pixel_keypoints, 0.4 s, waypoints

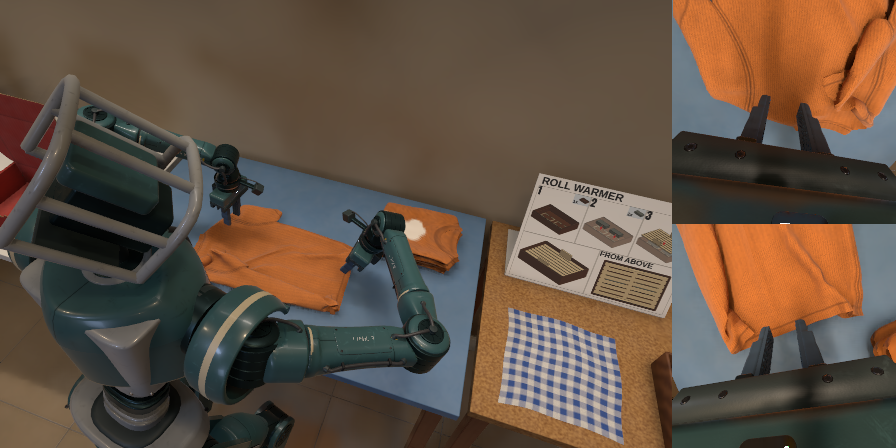R 32 106 1170, -43 49 76, 42 -63 65, 28. L -298 -23 1269, -9 67 73, -45 63 -63, 33. Base. Camera 1808, 4 -68 -73

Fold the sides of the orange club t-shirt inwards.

R525485559510538550518518554 L405417549403473540414455545
